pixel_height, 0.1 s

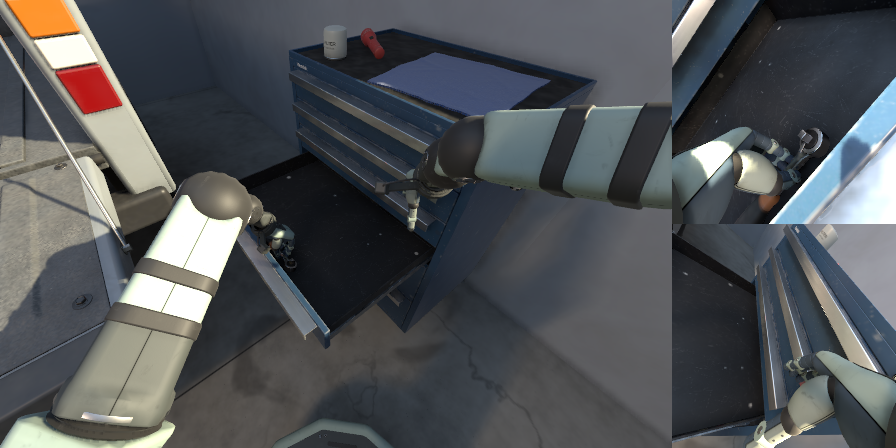R 150 383 402, 0 100 0, 12 0 99, 81, tips 13 -10 103, 18 89 104, 3 90 105, -11 90 102. L -155 621 461, -20 97 -16, -77 -26 -59, 9, tips 13 -33 105, 17 -54 107, 3 -55 107, -11 -55 103. Camera 641, 0 73 68, 100 0 0

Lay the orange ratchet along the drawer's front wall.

R408207257 L280254019500500500491t500495495i500503498m500503498r500497500
